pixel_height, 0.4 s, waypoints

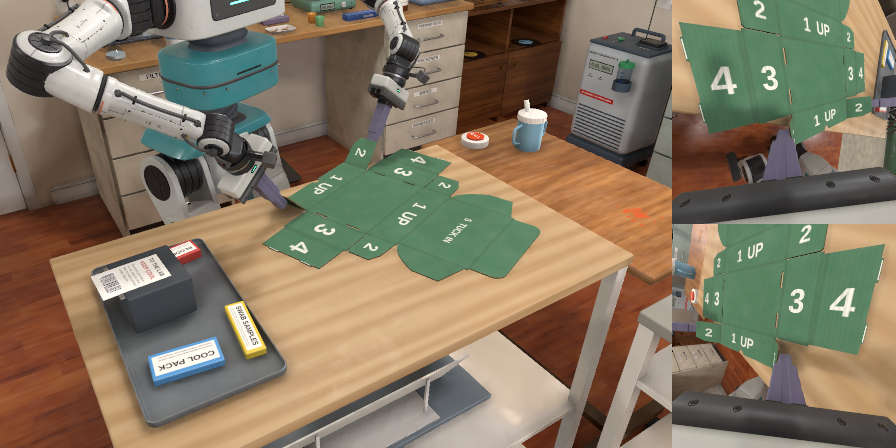R -131 654 1115, 35 82 46, -49 58 -65, 0. L 78 654 1394, -34 82 -46, -49 -58 -66, 0. Base. Camera 695, -1 54 84, 100 1 0

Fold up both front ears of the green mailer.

R297185053501500499501 L355149051499500501500 B500500500
